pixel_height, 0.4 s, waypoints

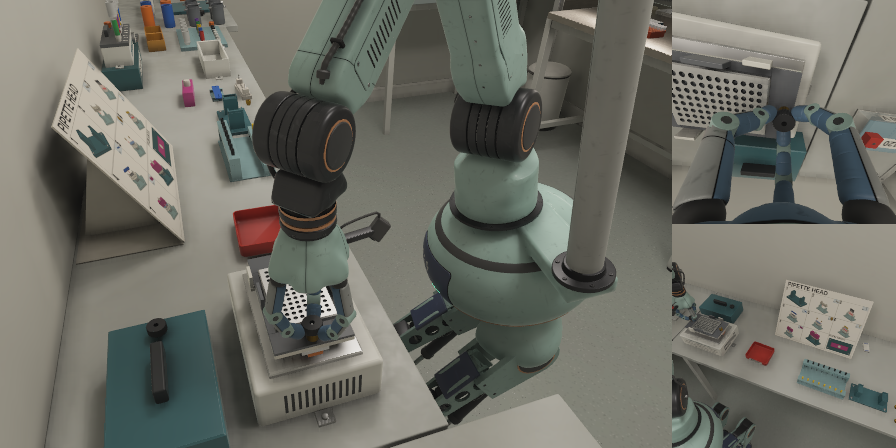R -30 457 424, 0 100 0, -4 0 -100, 20, tips 0 -18 146, 15 10 146, -16 9 146. Base. Camera 587, 0 59 81, 100 0 0

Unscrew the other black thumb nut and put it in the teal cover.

R311322131500396501485t500515493i480488487m519491489
